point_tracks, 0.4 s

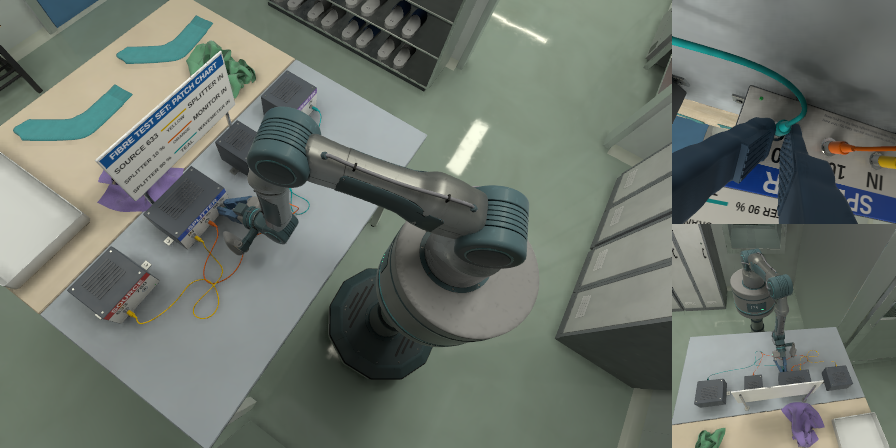R -344 -44 1108, -79 -20 58, -47 80 -37, 10. Base. Camera 1082, 8 -38 -92
0: (248.2, 216.0, 1.038)
1: (225.5, 204.8, 1.113)
2: (219.8, 212.5, 1.102)
base: (0.000, 0.000, 0.000)

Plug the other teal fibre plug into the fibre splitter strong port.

0: (248.0, 217.0, 1.046)
1: (222.2, 204.4, 1.110)
2: (218.3, 209.5, 1.103)
